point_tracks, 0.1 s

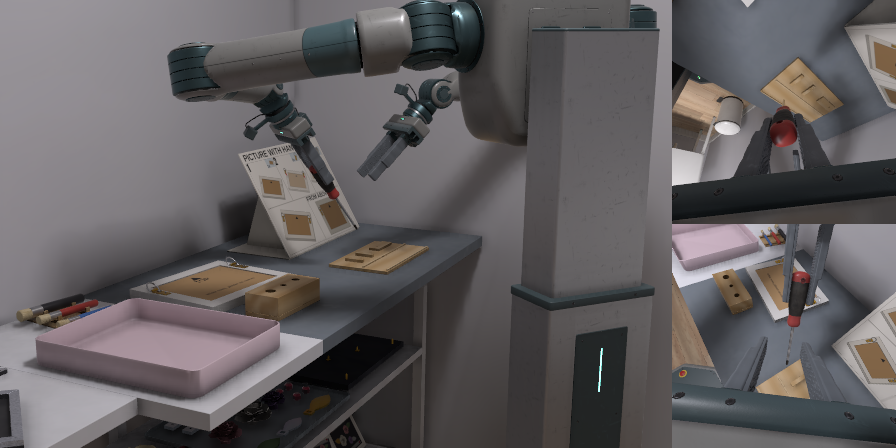R 79 -124 2157, -64 75 -13, -41 -19 89, 50. L -30 -111 2127, 51 75 42, -45 -19 88, 32. Base. Camera 580, 0 -98 -21
0: (399.6, 134.5, 2.173)
1: (374.3, 173.5, 2.126)
2: (361.5, 169.5, 2.188)
10: (295.7, 136.0, 2.077)
11: (317.7, 174.5, 2.150)
12: (327.3, 177.7, 2.104)
base: (0.000, 0.000, 0.000)

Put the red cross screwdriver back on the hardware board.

0: (399.5, 134.6, 2.173)
1: (374.3, 173.6, 2.126)
2: (361.5, 169.6, 2.189)
10: (304.4, 145.8, 2.079)
11: (333.5, 181.4, 2.139)
12: (337.1, 182.7, 2.121)
